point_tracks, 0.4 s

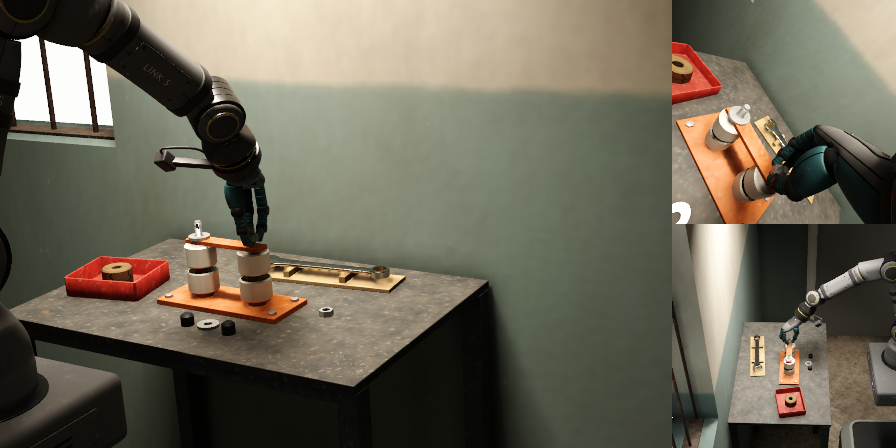R -115 14 1436, 7 96 27, 28 -28 92, 9, tips 14 29 104, 20 50 105, 4 51 105. Base. Camera 1319, -6 -96 -28
0: (240.3, 145.7, 1.403)
1: (245.1, 237.0, 1.422)
2: (252.8, 230.7, 1.449)
3: (0.014, 0.029, 0.104)
4: (0.020, 0.050, 0.105)
5: (0.004, 0.051, 0.105)
base: (0.000, 0.000, 0.000)

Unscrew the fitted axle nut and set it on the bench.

0: (242.2, 145.7, 1.402)
1: (254.7, 235.0, 1.429)
2: (246.4, 232.1, 1.444)
3: (0.010, 0.040, 0.100)
4: (0.019, 0.044, 0.104)
5: (0.005, 0.044, 0.102)
